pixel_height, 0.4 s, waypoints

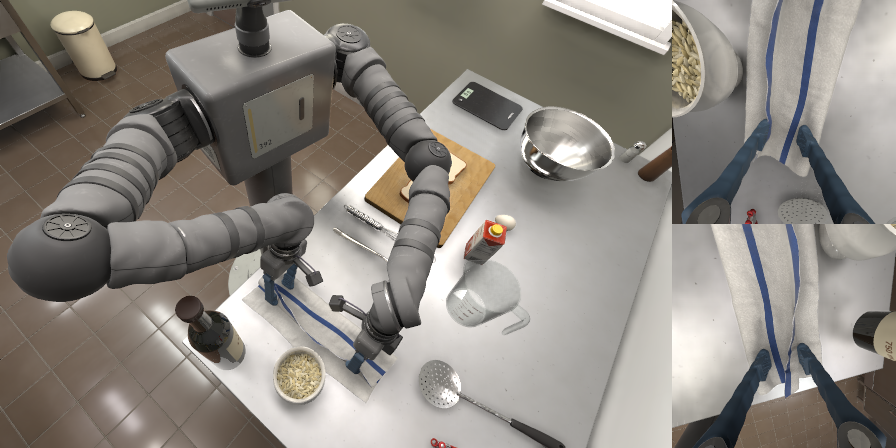R -71 790 296, -10 97 -20, -59 -22 -78, 42. L 117 791 151, -10 98 -14, 59 17 78, 42. Camera 815, 7 85 52, 100 -8 0

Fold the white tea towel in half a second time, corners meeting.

R269298031490500507497 L357362059500498500500
